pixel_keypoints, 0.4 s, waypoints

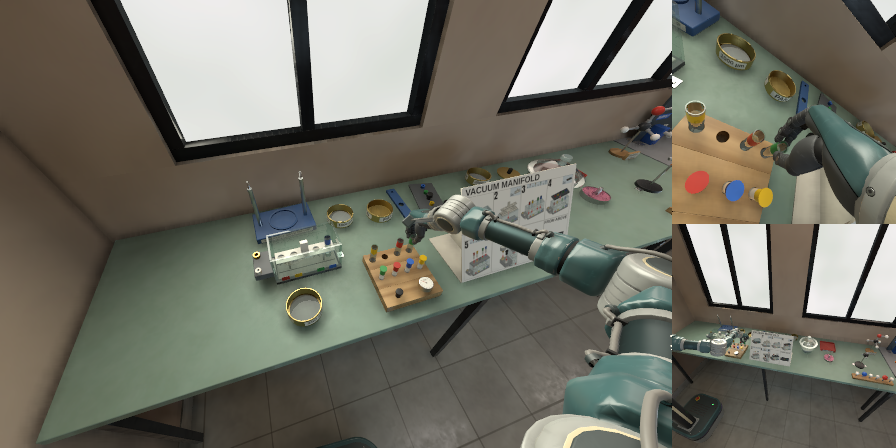R 245 43 796, -1 70 71, -16 -70 69, 12, tips 15 33 124, 24 59 126, 6 61 125, -10 41 65, -21 39 59. Base. Head -12 46. Camera 702, 0 -69 -72

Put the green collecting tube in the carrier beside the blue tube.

R586474492578519498575512488t502518495i498492497m500493497r500500496l501500496
